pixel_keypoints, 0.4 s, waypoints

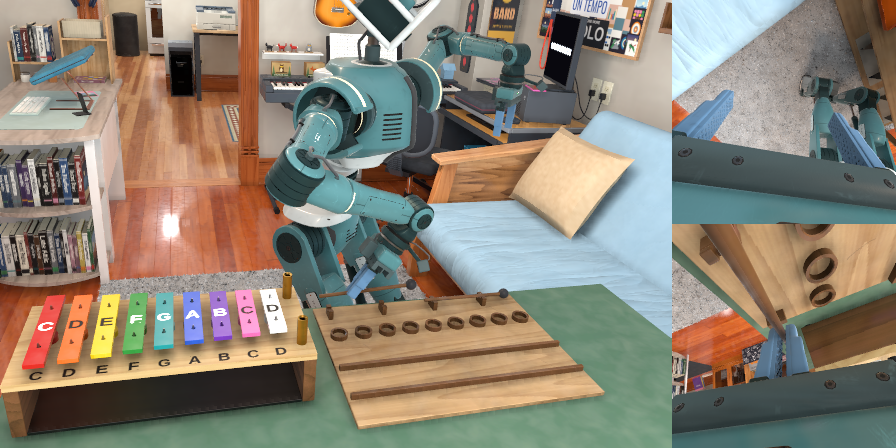R 36 140 1223, -60 78 17, 13 31 -94, 7. L 491 -283 1702, -6 91 41, -51 32 -80, 110. Base. Camera 704, 6 -91 -41

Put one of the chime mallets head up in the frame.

R537502441514582441512585444 L672294500 B500500500
